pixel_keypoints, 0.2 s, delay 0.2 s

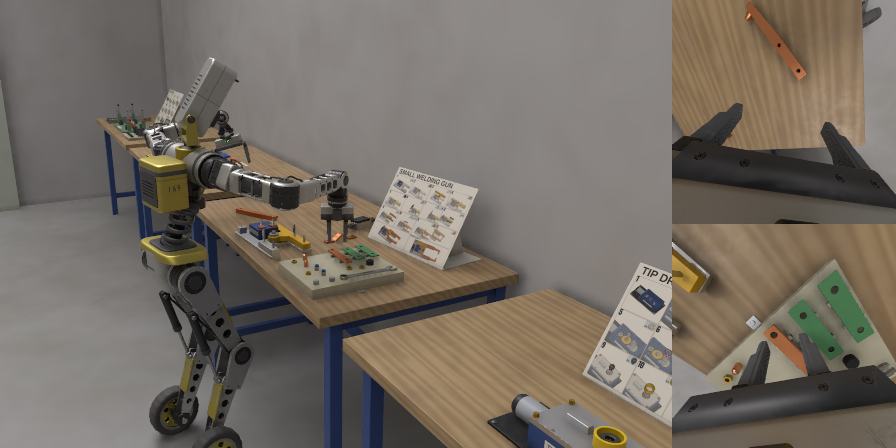R 4 49 2230, 0 95 31, 100 1 -2, 42. L -440 -265 2840, 25 93 27, -97 24 8, 110. Base. Camera 1664, 0 -95 -30

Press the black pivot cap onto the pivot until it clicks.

R522482474512533475531533475 B500500500
